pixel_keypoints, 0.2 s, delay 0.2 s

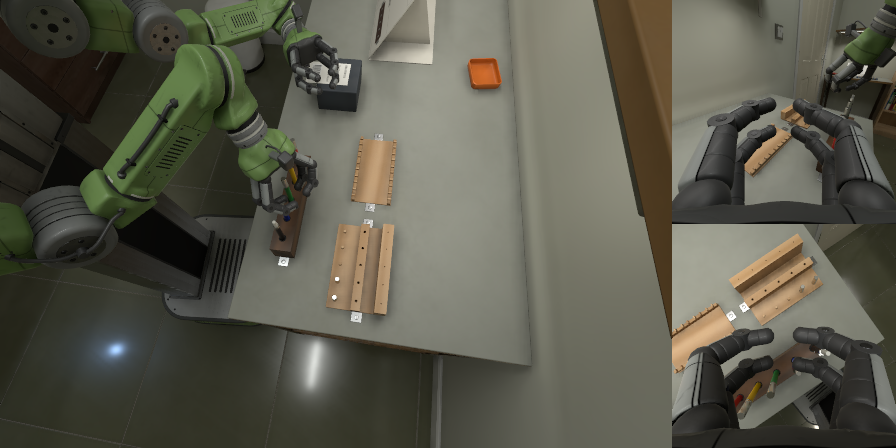R -74 -48 606, 40 61 68, -66 71 -25, 18, tips 18 -17 130, 18 17 131, -18 17 130, -18 -21 134. L -26 -318 695, 44 82 -35, -90 43 -13, 18, tips 18 17 147, 18 -17 147, -18 -17 147, -18 17 146. Base. Camera 716, -5 -37 -93

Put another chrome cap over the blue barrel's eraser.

R454468500492520498480538500t500500500i500500500m500500500r500503497 L465234500481288500494281499t500500500i500500500m500500500r500500500 B500500500
